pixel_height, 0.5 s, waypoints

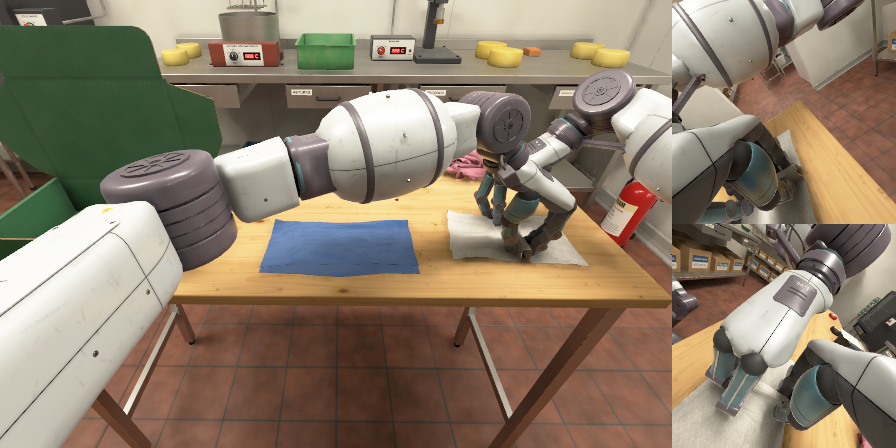R 339 392 546, -1 100 1, -100 -1 1, 4, tips 22 42 154, 30 65 156, 5 68 155. L 343 392 458, 1 100 1, -100 1 0, 13, tips 21 -39 153, 30 -71 155, 6 -73 154. Base. Head 0 37. Camera 413, 0 60 80, 100 0 0

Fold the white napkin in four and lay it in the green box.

R500215019500500500496t502529490i498480492m501487496 L521244017500500501487t500492500i500511499m500508500 B500500500
